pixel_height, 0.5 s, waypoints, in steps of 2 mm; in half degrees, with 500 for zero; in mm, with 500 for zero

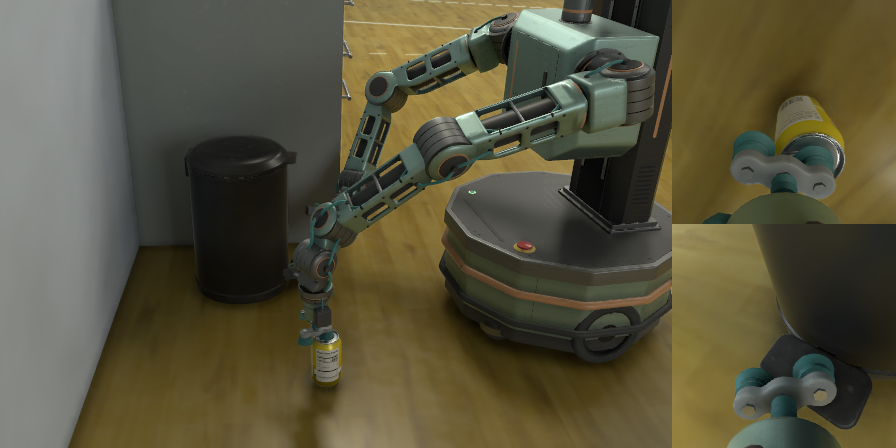R -62 925 1627, -55 66 -51, -69 0 73, 40. L -24 868 1217, 2 100 1, 92 -2 40, 0. Camera 982, 1 44 90, 100 -2 0

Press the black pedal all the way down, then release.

R304271019 L313309092504494509500
